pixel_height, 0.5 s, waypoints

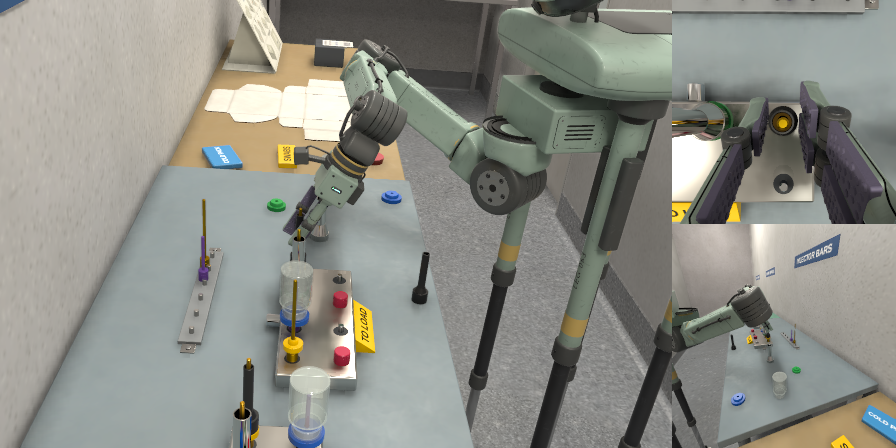R -21 597 1071, -48 88 0, -1 0 100, 24. Base. Camera 715, 3 47 88, 100 -7 0

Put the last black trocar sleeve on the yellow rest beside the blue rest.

R303213156499510491500
